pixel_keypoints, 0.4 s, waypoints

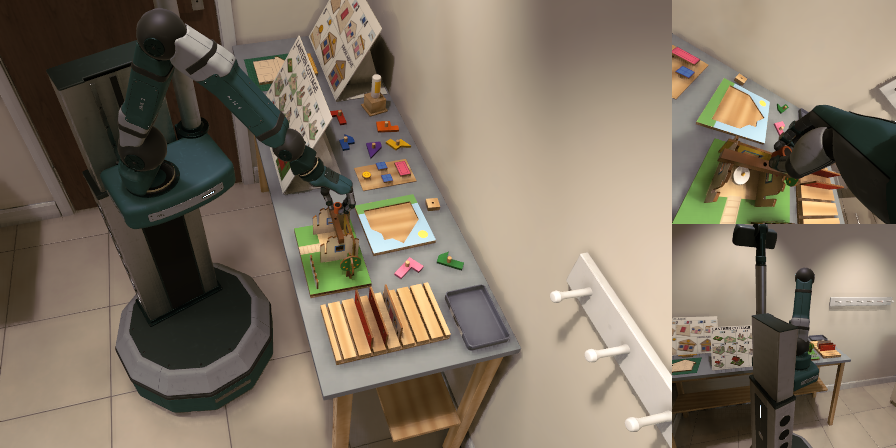R 2 -45 1509, -1 65 76, 99 12 -9, 9, tips 16 35 125, 21 59 125, 4 60 125. Base. Camera 2072, 1 -65 -76

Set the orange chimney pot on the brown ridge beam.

R499424507495475504502475505t499506498i500498499m500496498 B500500500
